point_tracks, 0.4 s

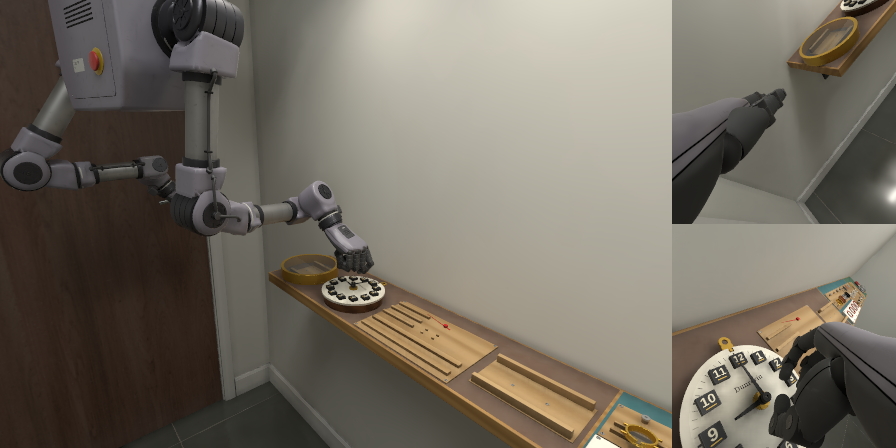R 45 132 977, 0 96 28, 83 15 -53, 7, tips 16 31 108, 22 62 110, 5 44 74, -11 40 66, -27 38 60. L -481 18 1236, 0 96 28, -95 9 -31, 29, tips 56 -104 75, 30 -143 96, 5 -153 102, -20 -145 97, -44 -123 85. Base. Camera 466, 0 -96 -28
0: (352.6, 229.5, 0.944)
1: (347.7, 271.8, 0.984)
2: (356.4, 274.1, 0.970)
3: (0.016, 0.031, 0.108)
4: (0.022, 0.062, 0.110)
5: (0.005, 0.044, 0.074)
6: (-0.011, 0.040, 0.066)
7: (-0.027, 0.038, 0.060)
10: (186.9, 193.2, 1.203)
11: (183.1, 229.2, 1.229)
12: (198.9, 227.8, 1.244)
13: (0.056, -0.104, 0.075)
14: (0.030, -0.143, 0.096)
15: (0.005, -0.153, 0.102)
16: (-0.020, -0.145, 0.097)
17: (-0.044, -0.123, 0.085)
base: (0.000, 0.000, 0.000)

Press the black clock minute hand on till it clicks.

0: (352.2, 236.6, 0.949)
1: (347.3, 278.4, 0.989)
2: (356.1, 280.8, 0.975)
3: (0.015, 0.031, 0.108)
4: (0.022, 0.061, 0.110)
6: (-0.011, 0.040, 0.065)
10: (186.9, 193.2, 1.203)
11: (183.2, 229.2, 1.229)
12: (198.8, 227.8, 1.244)
13: (0.055, -0.104, 0.075)
14: (0.030, -0.143, 0.097)
15: (0.005, -0.153, 0.103)
